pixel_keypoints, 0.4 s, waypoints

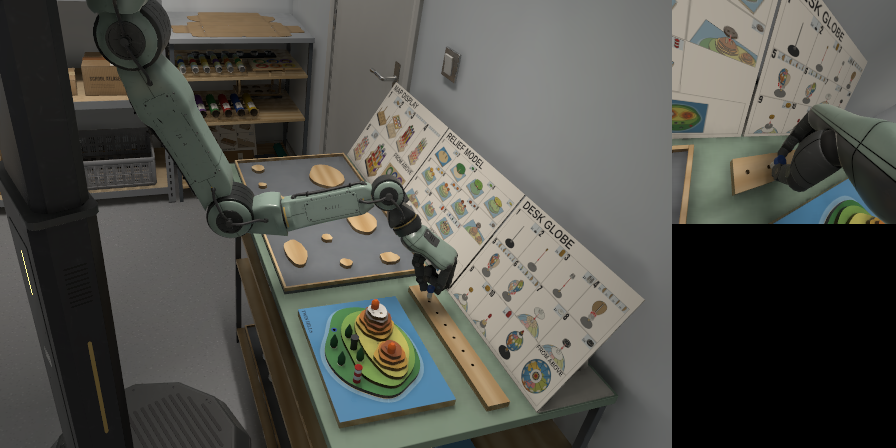R 225 147 1373, -4 86 52, 92 23 -31, 3, tips 19 39 148, 22 71 150, 8 52 83, -14 48 74. Base. Camera 904, 8 -84 -54

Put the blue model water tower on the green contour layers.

R583521465573586467580588470t502511497i501490497m500500494r500502495 B500500499
